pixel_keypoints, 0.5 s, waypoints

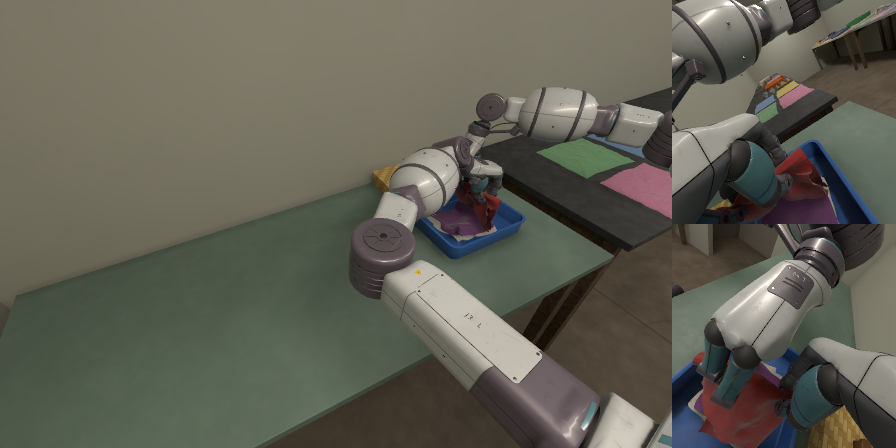R 434 -138 1095, 25 67 70, -87 47 -14, 0, tips 22 48 152, 29 68 154, 5 68 154. L 475 -85 1026, 25 67 70, -87 47 -15, 1, tips 23 -50 150, 30 -72 154, 6 -71 154. Base. Camera 773, -5 -76 -65

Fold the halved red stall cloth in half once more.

R613412503617449504612453505t502519493i499486494m501495498 L635433505634475506637472504t501486495i499512495m501506497 B500500500
